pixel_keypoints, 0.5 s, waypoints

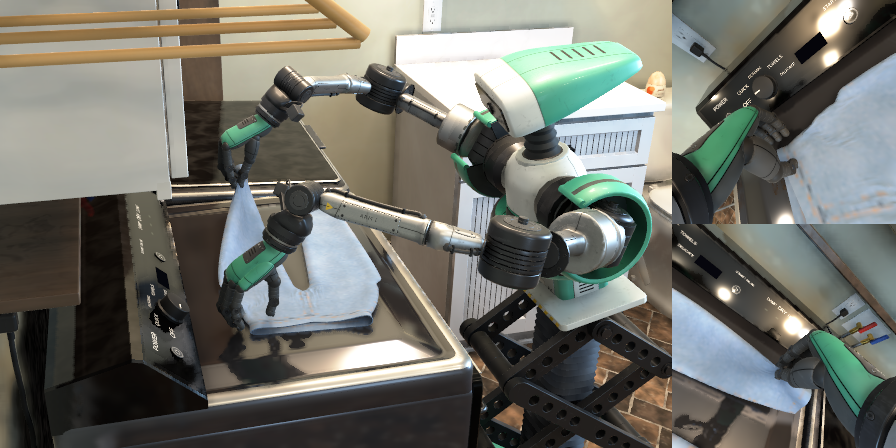R -198 -87 1745, -10 91 40, -96 3 -29, 0, tips 15 43 125, 20 55 126, 2 49 125, -13 47 121, -27 48 109. L -135 146 1428, 9 89 46, 96 -19 19, 38, tips 15 -20 124, 21 -73 125, 4 -74 126, -13 -74 121, -28 -76 109. Base. Camera 1734, 1 -90 -43

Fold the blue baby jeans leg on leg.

R405349500t504538480i499478490m503490494r500500500l500501500 L408550505437637505399650505t500500500i500500500m500500500r500500500l500500500 B500500500
